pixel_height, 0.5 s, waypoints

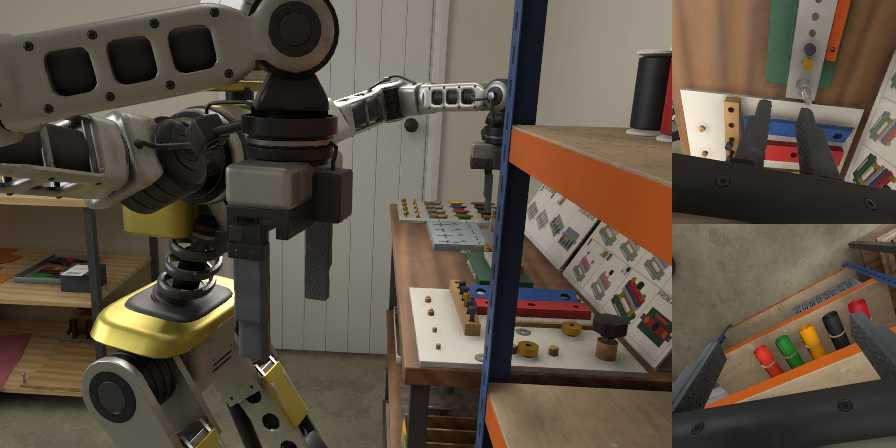R -33 178 432, 0 100 0, 33 0 94, 110. L 317 235 1109, 1 100 0, 98 -1 -18, 23. Base. Camera 399, 0 24 97, 100 -2 0

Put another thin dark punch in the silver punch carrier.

R289309221 L465268075500517501501 B500500500
